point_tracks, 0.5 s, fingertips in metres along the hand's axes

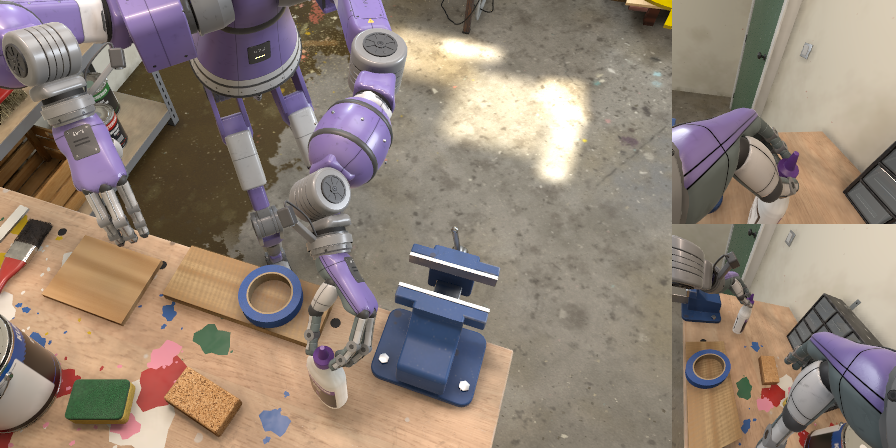R -298 -32 811, 7 56 83, 40 74 -54, 96, tips 15 -12 123, 21 106 124, 4 106 125, -13 107 122. L -14 179 775, -38 92 11, -85 -40 34, 23, tips 15 -27 124, 21 -66 125, 4 -66 125, -13 -59 120. Camera 1793, -7 -56 -83
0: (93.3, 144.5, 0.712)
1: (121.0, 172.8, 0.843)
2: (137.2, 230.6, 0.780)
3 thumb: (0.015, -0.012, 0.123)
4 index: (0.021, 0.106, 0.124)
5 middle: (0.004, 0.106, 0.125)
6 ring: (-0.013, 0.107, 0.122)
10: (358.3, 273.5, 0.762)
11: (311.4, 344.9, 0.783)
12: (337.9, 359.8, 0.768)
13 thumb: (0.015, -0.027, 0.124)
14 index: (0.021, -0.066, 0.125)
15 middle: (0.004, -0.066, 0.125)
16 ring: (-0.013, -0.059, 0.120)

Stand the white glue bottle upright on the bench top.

0: (93.4, 144.5, 0.712)
1: (121.1, 172.7, 0.843)
2: (137.3, 230.6, 0.780)
10: (359.0, 282.5, 0.784)
11: (317.8, 354.2, 0.802)
12: (334.7, 363.8, 0.792)
13 thumb: (0.017, -0.046, 0.118)
14 index: (0.020, -0.052, 0.121)
15 middle: (0.004, -0.059, 0.123)
